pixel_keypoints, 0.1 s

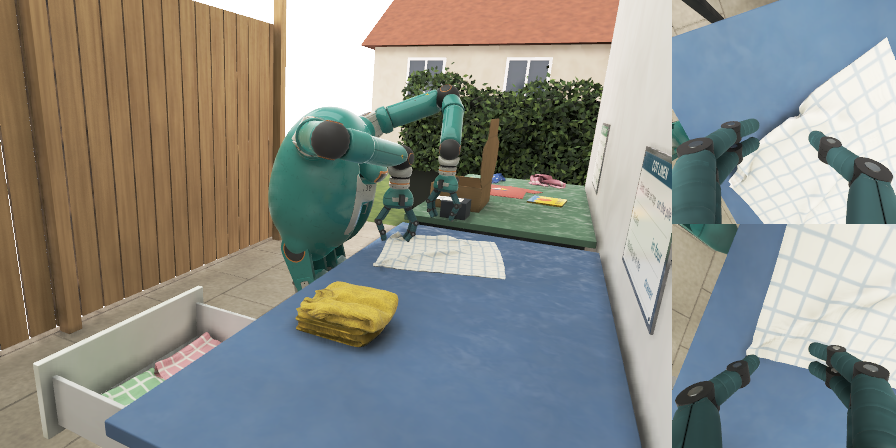R 179 35 1372, -4 97 26, 99 0 15, 53, tips 0 -36 146, 12 35 147, -12 35 147. L 384 -33 1642, -4 96 28, 71 22 -66, 53, tips 0 36 145, 12 -35 146, -12 -35 147. Base. Camera 1290, 4 -97 -26

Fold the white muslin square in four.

R561457512545515507570513516t500500500i500500500m500500500 L614437489621491484601483493t500500500i500500500m500500500
